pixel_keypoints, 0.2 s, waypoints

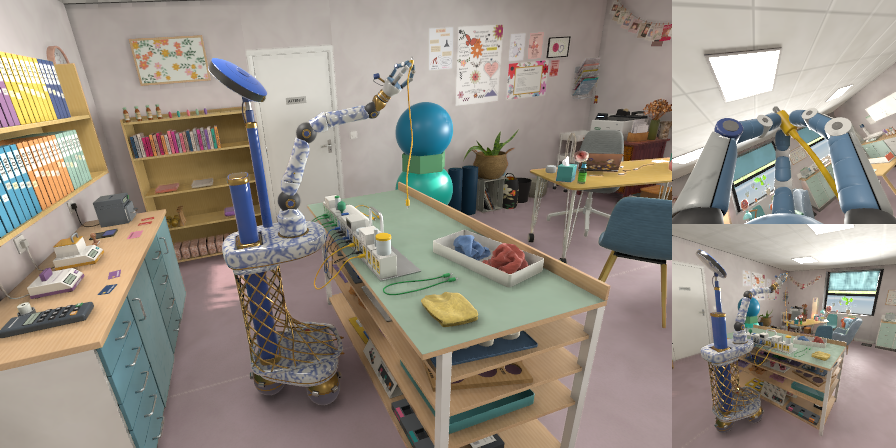R 314 -680 1547, 58 -59 -56, 47 80 -36, 13, tips 0 -12 145, 14 7 146, -14 6 146. Base. Camera 1660, -8 -93 -36

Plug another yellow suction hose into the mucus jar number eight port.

R553296500571260498573264502t500501499i492498497m509500496
